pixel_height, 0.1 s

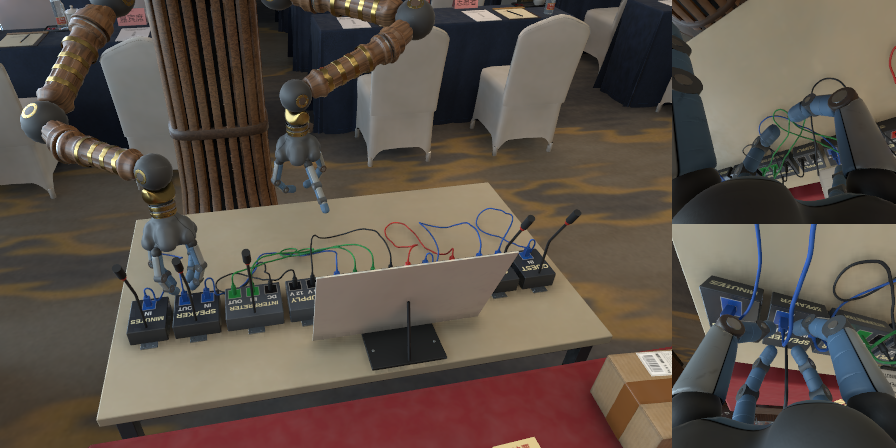R -375 862 920, 11 96 -24, 94 -18 -29, 39, tips 0 -29 179, 29 0 179, 0 29 179, -29 0 179. L -103 801 1244, 0 100 0, 86 0 52, 24, tips 0 22 162, 143 0 160, 0 -22 163, -146 0 157. Base. Camera 965, 0 60 80, 100 0 0

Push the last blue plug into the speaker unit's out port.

R178269128500506500499t500499499i500500500m500500500r499500499 L299188164t500500500i503500497m500499500r500500500 B500500500
